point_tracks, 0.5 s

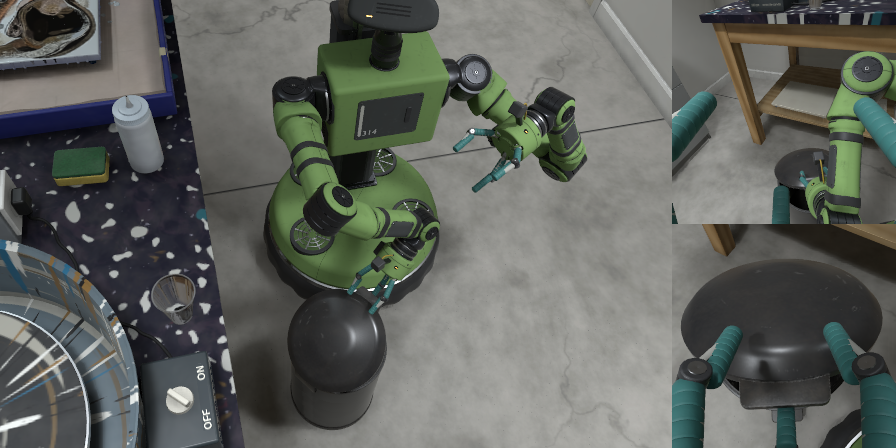R 70 182 1475, -57 79 23, -82 -55 -17, 67. L 266 -98 1184, -76 61 -23, -63 -78 3, 102. Camera 1825, 6 -54 -84
0: (393.6, 259.9, 1.448)
1: (378.5, 308.0, 1.482)
2: (349.1, 288.8, 1.467)
10: (515.8, 136.6, 1.211)
11: (452.6, 147.9, 1.186)
12: (492.7, 196.8, 1.182)

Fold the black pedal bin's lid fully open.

0: (371.7, 271.0, 1.312)
1: (352.9, 317.9, 1.363)
2: (324.6, 300.0, 1.346)
10: (515.6, 136.6, 1.211)
11: (452.4, 148.0, 1.186)
12: (492.6, 196.8, 1.182)
